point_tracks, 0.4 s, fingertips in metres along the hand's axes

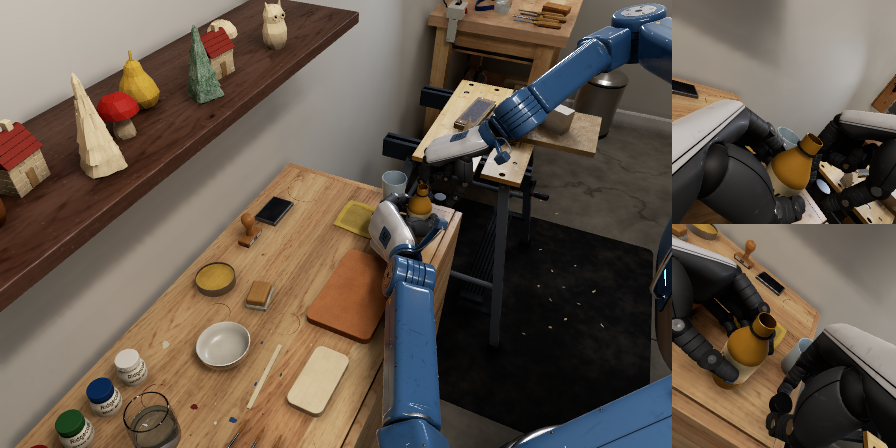R 250 -62 1243, -1 75 66, -91 -28 30, 11, tips 21 45 176, 22 90 177, 10 64 89, -15 61 79, -31 60 72. L 193 -28 1191, 59 -21 78, 74 52 -43, 42, tips 22 -35 176, 30 -98 178, 6 -100 177, -17 -98 172, -40 -98 155. Camera 835, 0 -75 -66
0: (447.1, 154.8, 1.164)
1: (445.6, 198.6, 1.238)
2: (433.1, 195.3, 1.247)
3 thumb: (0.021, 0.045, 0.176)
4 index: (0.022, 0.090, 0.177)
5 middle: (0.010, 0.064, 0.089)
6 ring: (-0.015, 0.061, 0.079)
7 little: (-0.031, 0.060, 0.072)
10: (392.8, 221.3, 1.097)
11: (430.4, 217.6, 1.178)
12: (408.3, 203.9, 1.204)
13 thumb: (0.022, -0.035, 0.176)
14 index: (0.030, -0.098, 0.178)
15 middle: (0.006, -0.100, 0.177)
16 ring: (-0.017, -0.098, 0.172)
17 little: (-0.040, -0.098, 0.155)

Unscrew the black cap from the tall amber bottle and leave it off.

0: (444.8, 168.0, 1.186)
1: (441.1, 209.6, 1.262)
2: (433.4, 206.9, 1.270)
3 thumb: (0.022, 0.055, 0.173)
4 index: (0.023, 0.080, 0.175)
10: (392.9, 221.9, 1.098)
11: (427.7, 216.5, 1.182)
12: (411.0, 206.0, 1.202)
13 thumb: (0.024, -0.084, 0.158)
14 index: (0.029, -0.069, 0.168)
15 middle: (0.006, -0.083, 0.170)
16 ring: (-0.016, -0.092, 0.170)
17 little: (-0.039, -0.099, 0.155)
